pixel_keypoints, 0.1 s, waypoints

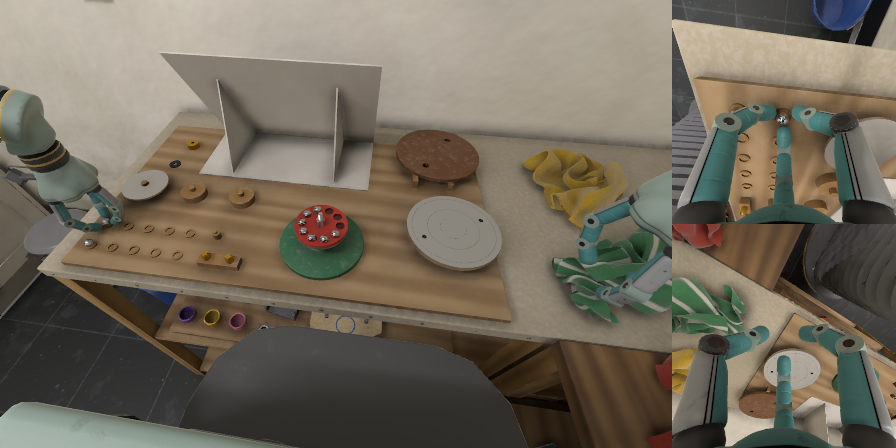R 332 60 353, 0 64 77, -99 -11 9, 40, tips 0 -28 146, 24 14 147, -24 14 147. L -486 -11 618, 0 64 77, -48 -68 56, 23, tips 0 19 146, 17 -10 147, -17 -10 146. Base. Head 8 50. Camera 1357, 0 -64 -77

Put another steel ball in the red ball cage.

R864470499803579499746569500t500500500i500500500m500500500 L228425499268483495269498504t500495500i495503500m504502500 B500500500 E496500
